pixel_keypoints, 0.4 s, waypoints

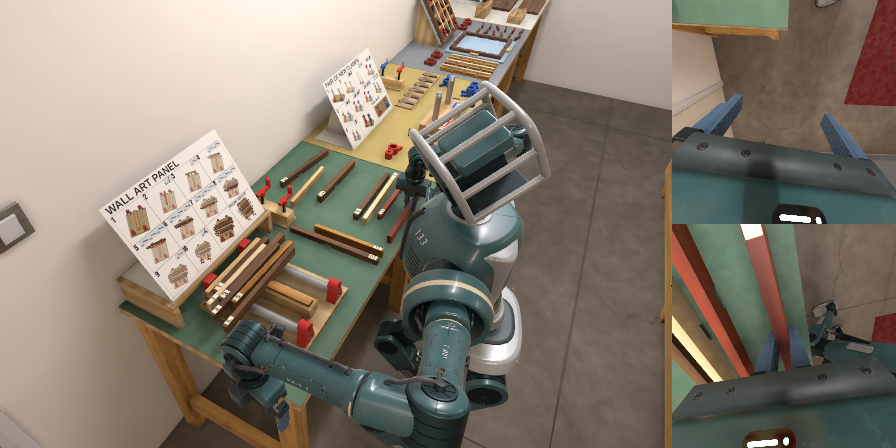R 265 -64 1593, -1 73 68, 88 33 -34, 15. L -144 342 849, -1 73 68, 78 43 -46, 110. Base. Camera 1059, 1 -73 -68

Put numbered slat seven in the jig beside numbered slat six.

R574417474567457473572460477 B500500500
